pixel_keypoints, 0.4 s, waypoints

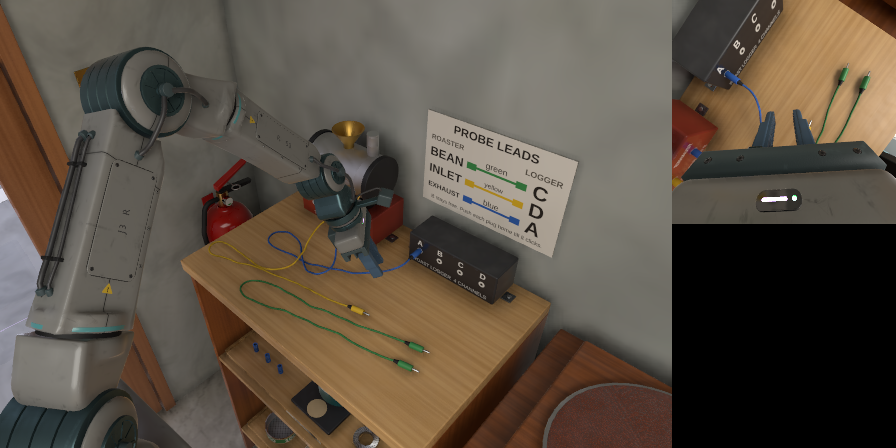R 77 79 998, 47 71 53, -9 63 -77, 25. Base. Camera 1629, -5 -78 -63

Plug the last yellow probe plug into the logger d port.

R495523516526587496515610501 B500500500
